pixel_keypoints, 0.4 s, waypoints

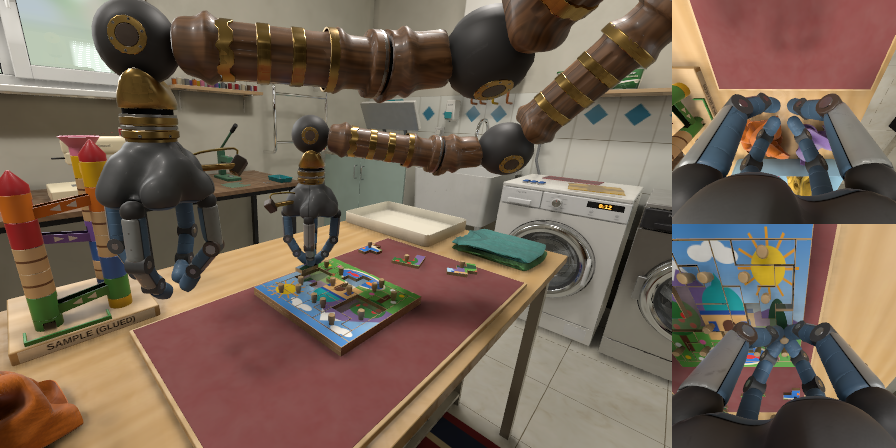R -59 78 779, -2 95 30, 1 -30 95, 7, tips 0 -13 178, 14 0 178, 0 13 179, -13 0 179. L -221 73 437, -3 95 30, 100 3 0, 22, tips 0 20 179, 21 0 179, 0 -21 179, -21 0 179. Camera 388, 3 -95 -30

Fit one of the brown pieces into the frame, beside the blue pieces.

R474482505474557510475551501t500510495i485500491m500485491r514500492 L324449501349580501322578501t500500500i501500500m500500500r500500500
